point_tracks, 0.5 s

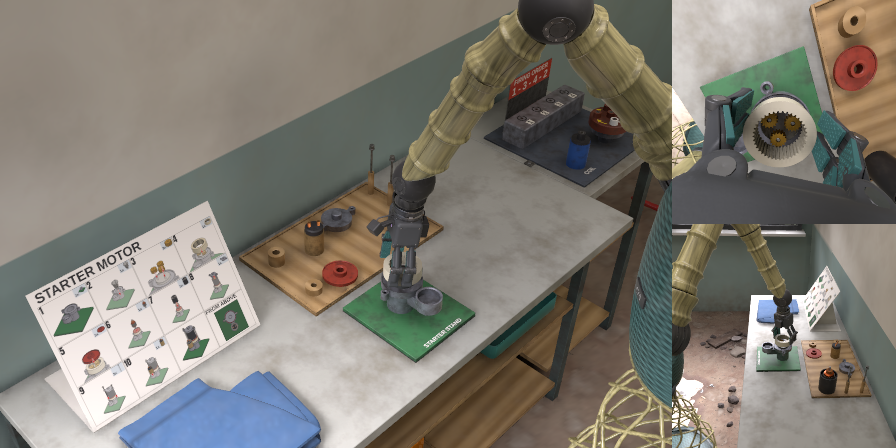R 129 93 1864, -11 78 61, -14 -62 77, 83. Camera 1358, 0 -78 -62
0: (403.8, 222.4, 1.790)
1: (399.4, 282.0, 1.824)
2: (390.3, 250.6, 1.903)

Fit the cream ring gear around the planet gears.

0: (403.8, 226.7, 1.797)
1: (399.0, 284.5, 1.834)
2: (390.8, 255.8, 1.907)
